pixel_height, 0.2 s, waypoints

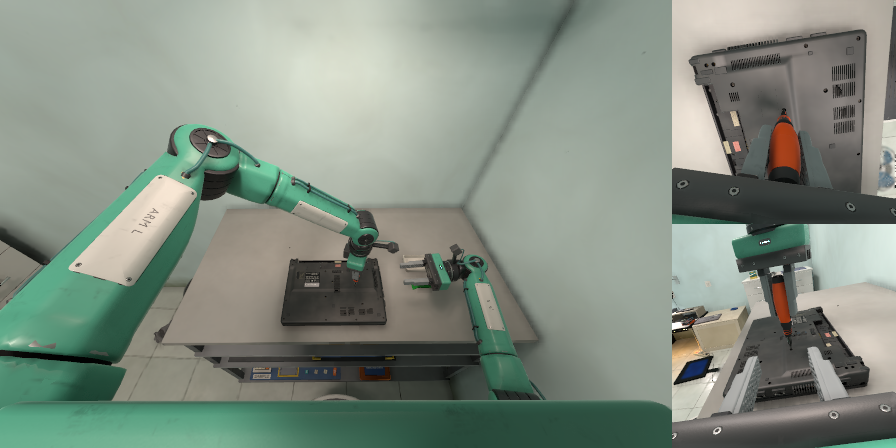R 226 638 391, -99 12 -1, -1 0 100, 50. L 68 630 393, 0 100 0, -31 0 -95, 26. Base. Head 0 46. Camera 756, 0 72 69, 100 0 0

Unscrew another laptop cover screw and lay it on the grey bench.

R405272118 L356272120500463500474 B500500500
